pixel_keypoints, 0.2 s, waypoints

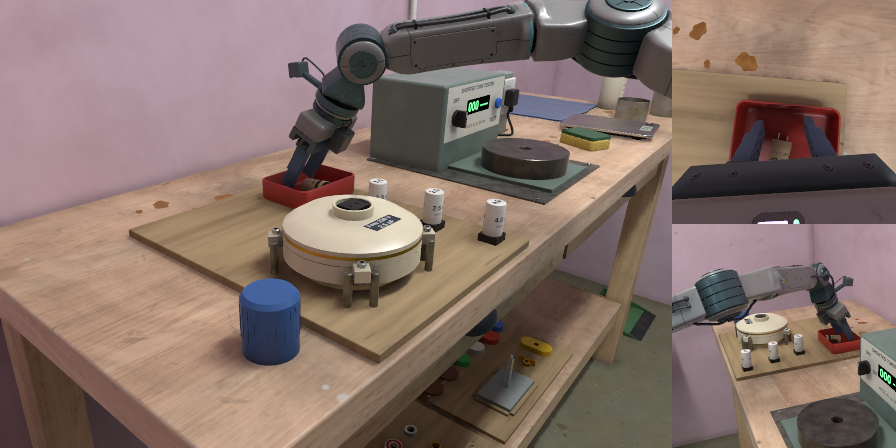R -58 -83 925, -42 72 55, 50 -32 80, 50. Camera 334, 2 -92 -39

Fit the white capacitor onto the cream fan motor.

R495326494
